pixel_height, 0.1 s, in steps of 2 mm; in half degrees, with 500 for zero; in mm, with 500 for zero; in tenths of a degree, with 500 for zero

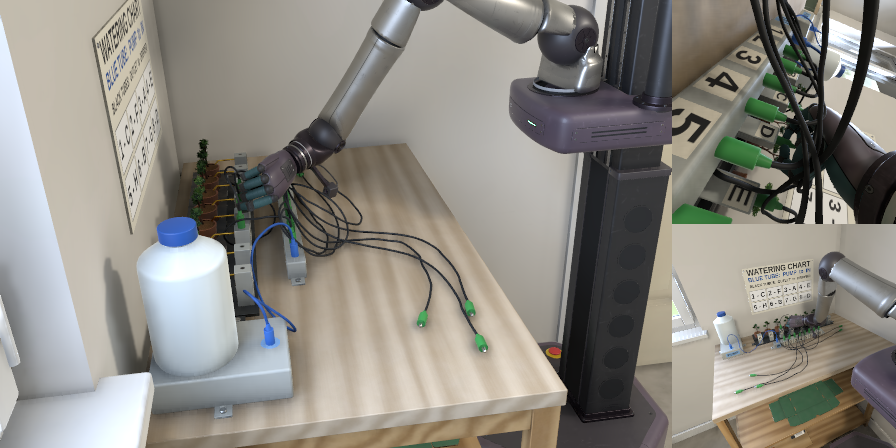R -219 549 1218, -93 35 -9, 8 -4 -100, 0, tips 16 36 105, 18 58 108, 7 45 62, -10 44 56, -22 42 51. Base. Camera 1493, -2 44 90, 100 5 0

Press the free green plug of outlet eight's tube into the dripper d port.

R237207465501524499499t505524484i506474481m500500500r500500499l500500500
